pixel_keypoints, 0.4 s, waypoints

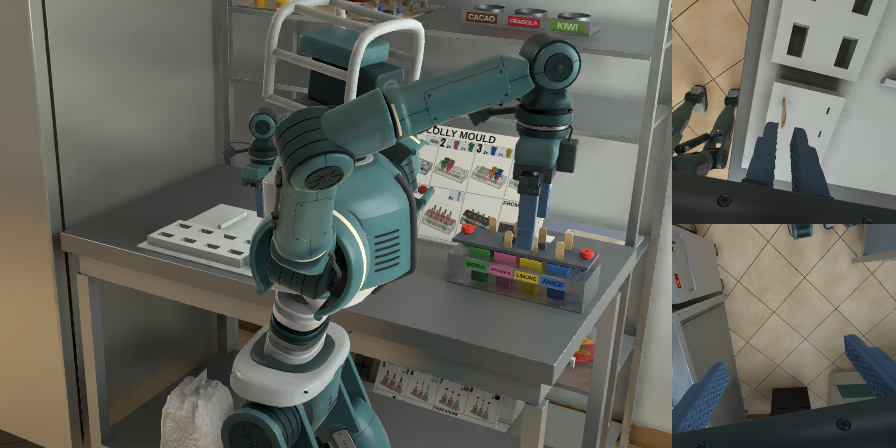R 251 -1 1219, -2 93 37, 33 -34 88, 110. L -165 -31 2203, -1 93 37, 49 -31 81, 14. Base. Camera 930, 2 -93 -36

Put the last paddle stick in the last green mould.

R703363500 L427437509432506508424513509 B500500500
